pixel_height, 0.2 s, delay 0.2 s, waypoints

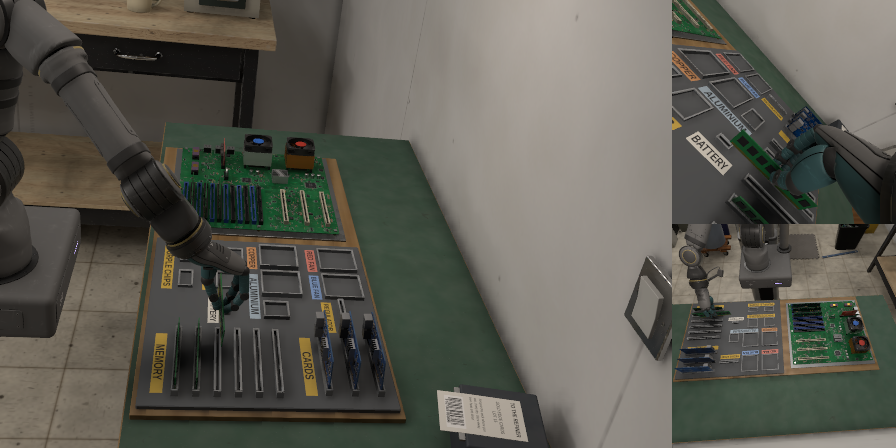R -72 713 977, 0 100 0, 99 0 12, 0, tips 12 33 104, 20 45 106, 5 45 106. Base. Camera 798, 7 49 87, 99 -13 0

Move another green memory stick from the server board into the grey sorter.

R220329075500501500500t500505499i500497499m500497499 B500500500
